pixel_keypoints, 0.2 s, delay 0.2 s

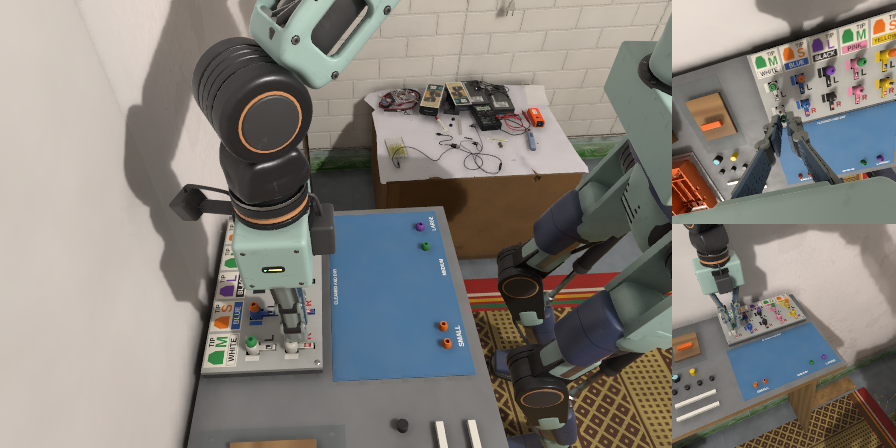R -46 108 528, 4 69 72, -3 -72 69, 10. Base. Camera 514, -4 -70 -72

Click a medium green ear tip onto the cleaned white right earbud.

R437547501450665503451636497
